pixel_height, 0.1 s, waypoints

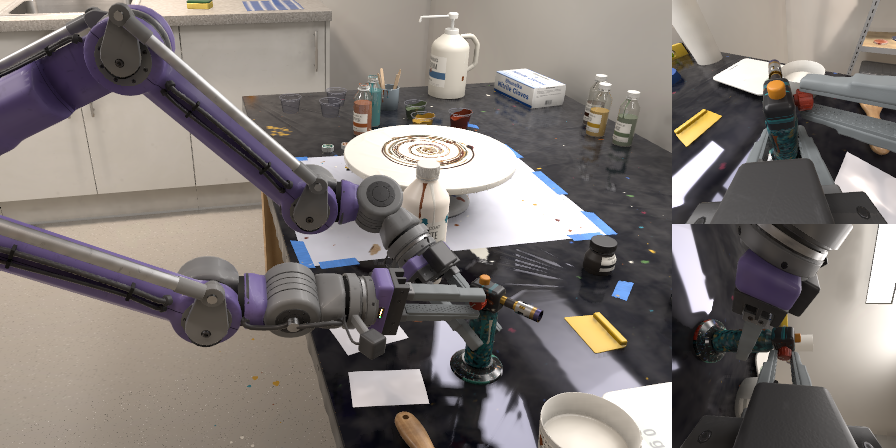R 180 479 676, 98 13 16, 15 -98 -12, 19. L 207 544 698, 60 53 -60, -71 0 -71, 36. Camera 607, 0 47 88, 100 -1 0

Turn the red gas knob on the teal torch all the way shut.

R471302129512500514496 L481332063500499500490
